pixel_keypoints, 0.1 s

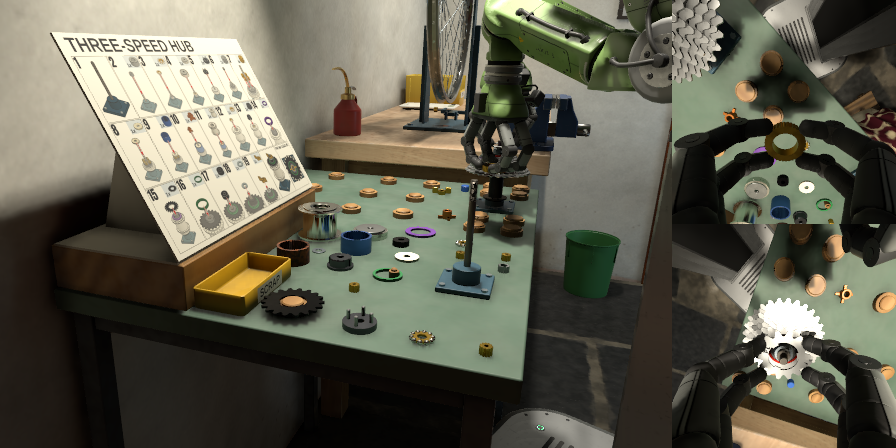R 327 -169 1111, -1 95 30, -99 2 -10, 37, tips 19 -25 146, 18 27 146, -18 27 146, -18 -28 146. L 272 -90 968, -1 95 30, 40 28 -87, 23, tips 18 21 130, 18 -18 131, -18 -17 131, -18 20 131. Base. Camera 1111, 1 -95 -30

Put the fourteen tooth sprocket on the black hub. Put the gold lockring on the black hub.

R667283502672375501652376502t500507498i500488497m500489497r500513497 L662315500660424507651418494t500495498i500509495m500508496r500490496 B500500500
